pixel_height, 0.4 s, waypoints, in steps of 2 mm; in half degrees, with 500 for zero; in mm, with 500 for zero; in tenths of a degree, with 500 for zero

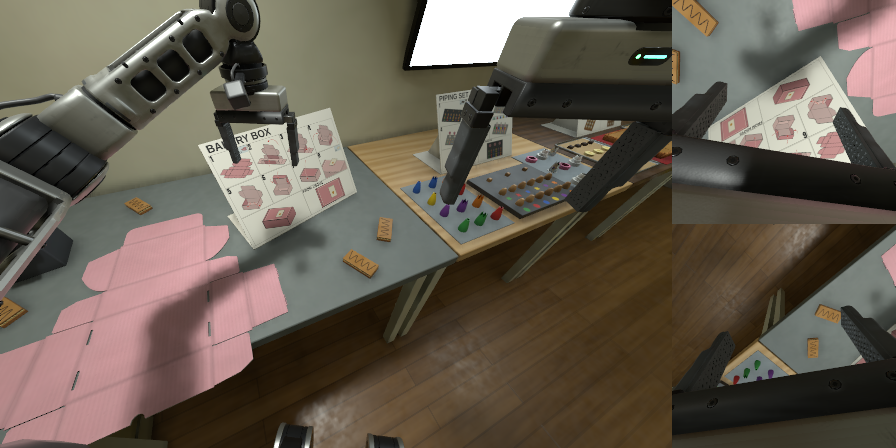R 170 126 172, 0 100 0, -100 0 9, 110. L -141 217 411, 0 100 0, -100 0 9, 110. Base. Camera 1298, 0 70 72, 100 0 0

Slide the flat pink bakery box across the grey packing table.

R516191586500500500500 L264157541500500500500 B475497639
